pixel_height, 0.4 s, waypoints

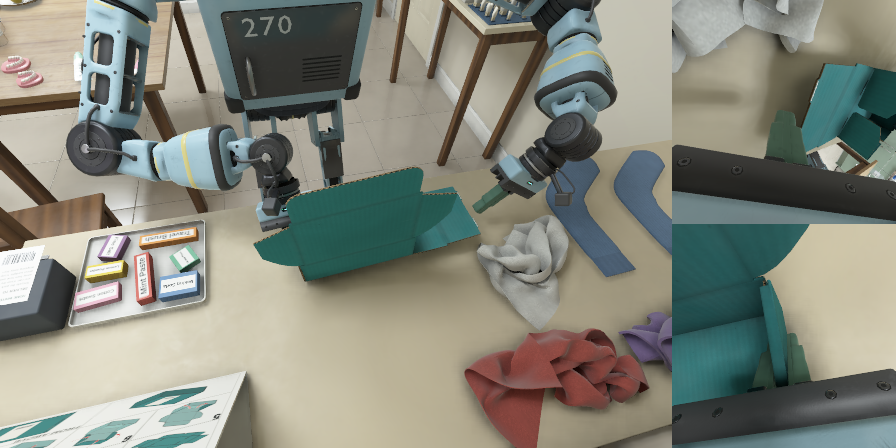R -58 598 364, 23 81 -54, -97 13 -23, 9. L 329 573 477, -55 83 -11, -81 -56 -19, 0. Base. Camera 627, 2 80 60, 100 -2 0

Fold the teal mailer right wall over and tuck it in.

R299254029500500500491 L468215023500500502500 B500500500
